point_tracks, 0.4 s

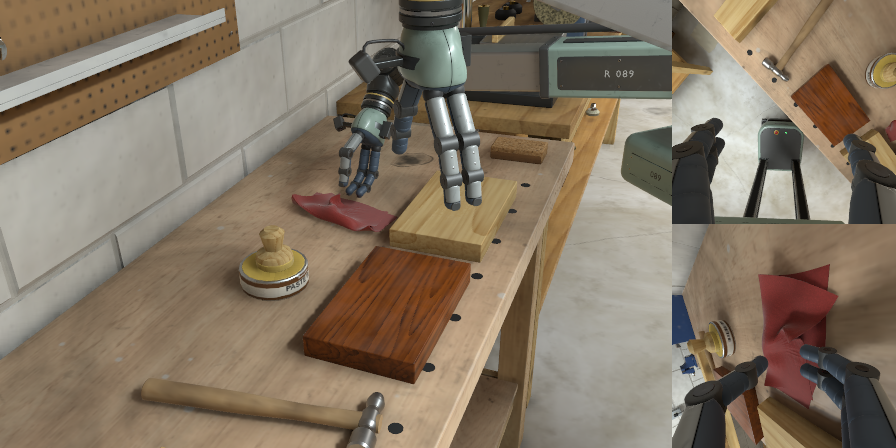R 27 -76 1344, -32 93 -16, 43 29 85, 34, tips 0 -26 145, 12 25 146, -12 25 146. L 97 -62 746, 5 88 47, -34 -43 84, 126, tips 0 75 145, 12 -74 147, -12 -74 147. Camera 615, -5 -88 -47
0: (369.4, 125.1, 1.363)
1: (343.4, 178.0, 1.321)
2: (355.3, 187.7, 1.368)
3: (0.000, -0.026, 0.145)
4: (0.012, 0.025, 0.146)
5: (-0.012, 0.025, 0.146)
10: (428.9, 50.4, 0.690)
11: (399.0, 141.2, 0.807)
12: (461.7, 191.2, 0.685)
13: (0.000, 0.075, 0.145)
14: (0.012, -0.074, 0.147)
15: (-0.012, -0.074, 0.147)

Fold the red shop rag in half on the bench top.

0: (377.1, 106.3, 1.365)
1: (352.8, 161.0, 1.330)
2: (364.9, 169.4, 1.377)
3: (0.000, -0.026, 0.146)
5: (-0.012, 0.025, 0.147)
10: (429.1, 50.3, 0.690)
11: (399.1, 141.1, 0.807)
12: (461.8, 191.2, 0.685)
